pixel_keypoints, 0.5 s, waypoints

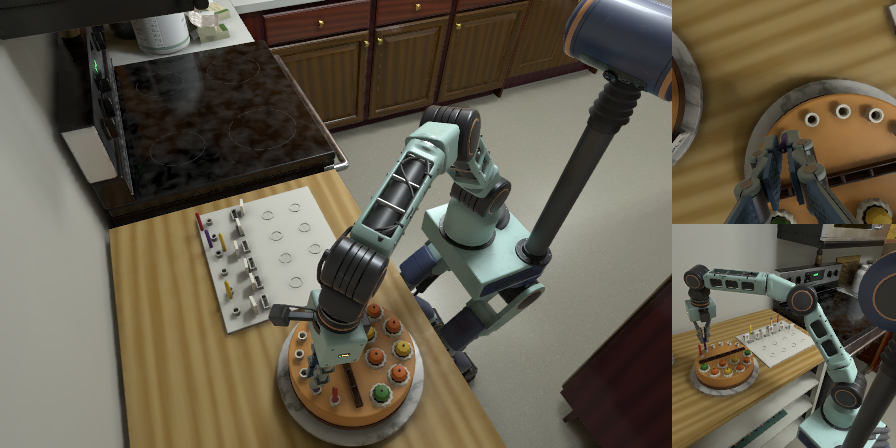R -33 253 747, -20 70 69, -28 -71 64, 8. Base. Camera 1759, 1 -66 -75

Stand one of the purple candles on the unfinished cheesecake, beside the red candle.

R494670510482734511479716506 B500500500
